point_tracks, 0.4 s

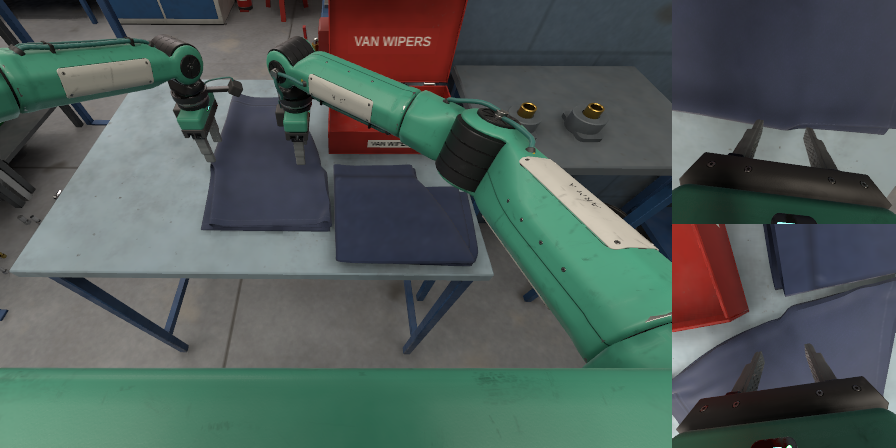R -82 -178 744, -1 57 82, 0 82 -57, 60. L -294 -184 744, 0 56 83, 0 83 -56, 60. Base. Head 0 55. Camera 569, 0 -57 -82
0: (295.8, 104.2, 0.646)
1: (301.7, 137.6, 0.767)
2: (299.6, 160.4, 0.721)
10: (193.3, 101.6, 0.645)
11: (208.5, 157.8, 0.721)
12: (215.9, 134.9, 0.766)
base: (0.000, 0.000, 0.000)
head: (0.001, 0.959)

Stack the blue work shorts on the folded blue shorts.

0: (295.9, 104.9, 0.648)
1: (301.8, 138.1, 0.769)
2: (299.7, 160.8, 0.723)
10: (193.9, 102.4, 0.647)
11: (209.0, 158.4, 0.723)
12: (216.3, 135.6, 0.768)
